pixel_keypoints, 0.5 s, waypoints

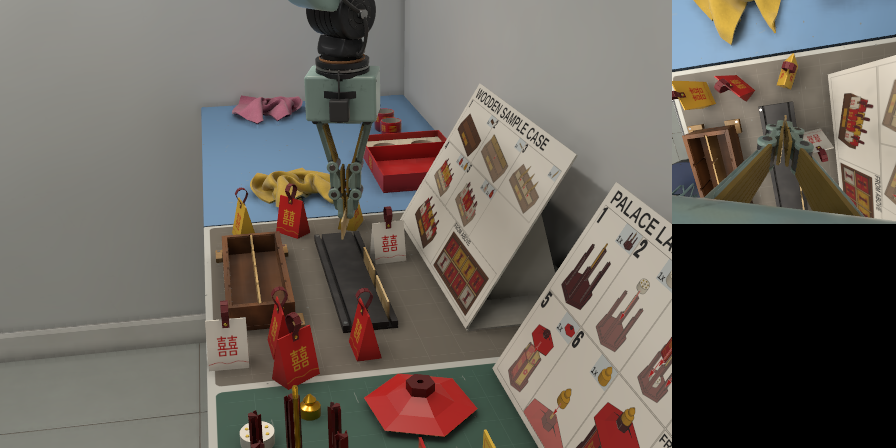R 18 -35 1506, 3 91 40, 99 3 -14, 1. Camera 651, -3 -92 -40

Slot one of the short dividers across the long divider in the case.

R471365471469463474476466469
